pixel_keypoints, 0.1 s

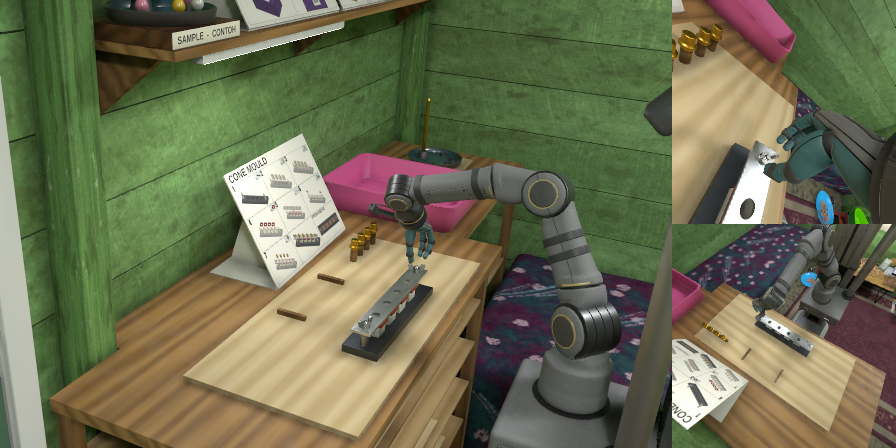R 190 74 1745, -5 92 39, 66 -26 71, 30, tips 13 18 105, 18 61 105, 3 60 105. Base. Camera 854, 5 -92 -39

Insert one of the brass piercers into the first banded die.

R584475500574549501584542498t500500500i500500500m500500500 B500497500
